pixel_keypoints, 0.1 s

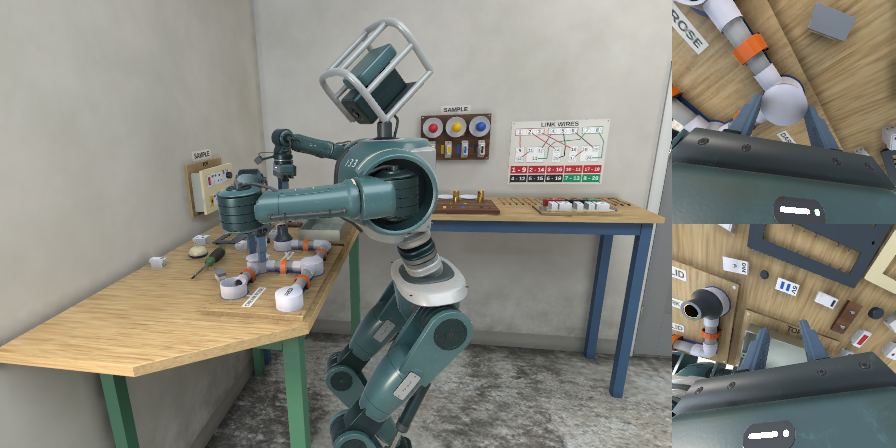R -189 -95 1423, -2 97 24, -37 -23 90, 42. L -221 85 1115, 4 97 26, -55 -19 81, 60. Base. Camera 1277, -4 -96 -26

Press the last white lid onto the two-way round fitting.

R446409500 L417485502416541498427551506 B500500500
